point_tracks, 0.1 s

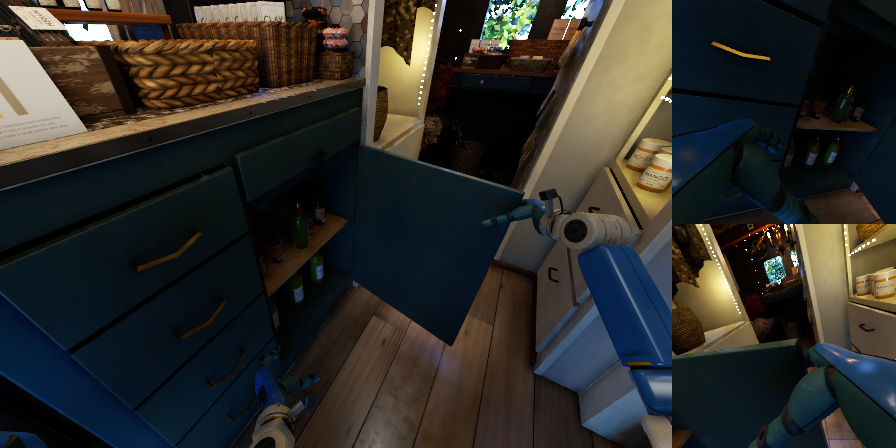R 417 -26 688, -61 8 79, 70 -41 58, 96, tips 15 -12 123, 21 106 124, 4 106 125. L -93 317 593, 42 6 91, 86 30 -41, 96, tips 15 10 124, 21 -103 125, 4 -103 125. Base. Head 6 36. Camera 1094, 0 -81 -58
0: (551.4, 207.3, 0.593)
1: (485.7, 222.3, 0.654)
2: (501.3, 204.9, 0.722)
3: (0.015, -0.012, 0.123)
4: (0.021, 0.106, 0.124)
5: (0.004, 0.106, 0.125)
10: (257.4, 391.1, 0.484)
11: (315.0, 377.2, 0.569)
12: (274.2, 350.4, 0.617)
13: (0.015, 0.010, 0.124)
14: (0.021, -0.103, 0.125)
15: (0.004, -0.103, 0.125)
base: (0.000, 0.000, 0.000)
head: (0.101, 0.620)

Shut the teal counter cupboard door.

0: (549.0, 211.9, 0.577)
1: (482.0, 227.3, 0.638)
2: (497.8, 208.8, 0.706)
10: (257.3, 391.1, 0.484)
11: (315.0, 377.2, 0.569)
12: (274.2, 350.4, 0.617)
13: (0.016, 0.011, 0.123)
15: (0.005, -0.103, 0.125)
